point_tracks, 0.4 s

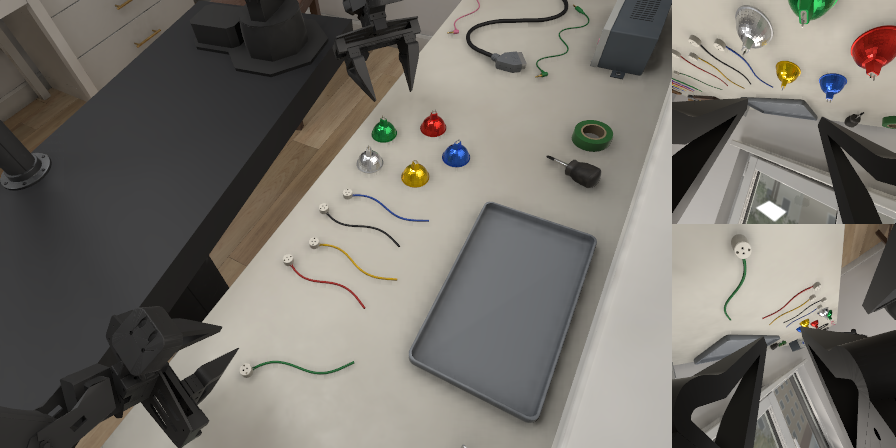R -136 142 550, 60 -20 77, -66 -67 33, 33. L 97 -234 791, 30 95 2, 94 -30 16, 66. Camera 1366, -12 -60 -79
0: (126.2, 389.5, 0.457)
1: (234.3, 358.0, 0.541)
2: (208.7, 324.5, 0.558)
10: (369.9, 21.0, 0.789)
11: (413.6, 81.5, 0.798)
12: (367.8, 94.2, 0.784)

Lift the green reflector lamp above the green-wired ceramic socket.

0: (137.0, 412.3, 0.466)
1: (237.3, 365.4, 0.554)
2: (206.0, 342.5, 0.574)
10: (372.6, 23.3, 0.830)
11: (408.2, 83.7, 0.828)
12: (361.4, 92.6, 0.830)
